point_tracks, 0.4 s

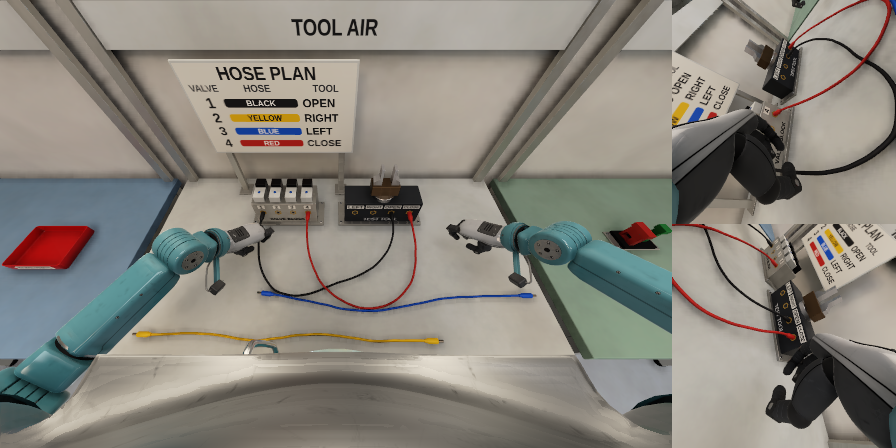R 354 51 629, 13 35 93, -72 -61 33, 11, tips 18 29 106, 17 65 108, 7 44 74. L -219 58 627, -10 30 95, -76 60 -27, 11, tips 17 -28 107, 17 -66 108, 7 -44 74. Base. Head 0 56. Camera 635, 0 -57 -82
0: (481.2, 226.8, 0.518)
1: (465.9, 244.8, 0.624)
2: (455.8, 237.7, 0.635)
3: (0.018, 0.029, 0.106)
4: (0.017, 0.065, 0.108)
5: (0.007, 0.044, 0.074)
10: (244.9, 232.4, 0.514)
11: (252.1, 247.2, 0.623)
12: (261.7, 240.2, 0.632)
13: (0.017, -0.028, 0.107)
14: (0.017, -0.066, 0.108)
15: (0.007, -0.044, 0.074)
base: (0.000, 0.000, 0.000)
head: (0.001, 0.969)

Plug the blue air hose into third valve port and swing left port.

0: (510.0, 243.1, 0.510)
1: (493.2, 262.4, 0.609)
2: (484.0, 253.2, 0.624)
3: (0.018, 0.028, 0.106)
4: (0.017, 0.066, 0.108)
10: (248.9, 249.2, 0.505)
11: (253.0, 264.0, 0.610)
12: (260.8, 254.9, 0.621)
14: (0.017, -0.066, 0.107)
15: (0.006, -0.044, 0.074)
